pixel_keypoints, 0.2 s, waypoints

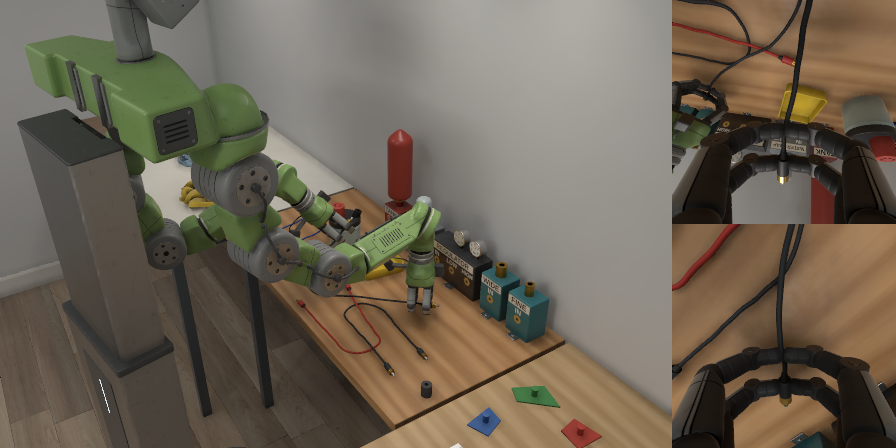R 212 210 1671, 6 86 51, 22 -51 83, 0, tips 19 -7 128, 18 7 129, -18 12 129, -18 -11 128. L 19 28 1723, 62 54 57, -50 -30 82, 0, tips 19 7 129, 18 -6 130, -18 -11 129, -18 11 128. Base. Camera 1061, -5 -86 -51

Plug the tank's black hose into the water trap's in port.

R584561498583624498583617498t500520484i500470474m500469476r500530475 L477477500505512502509517498t499479482i500532470m500531476r500470475
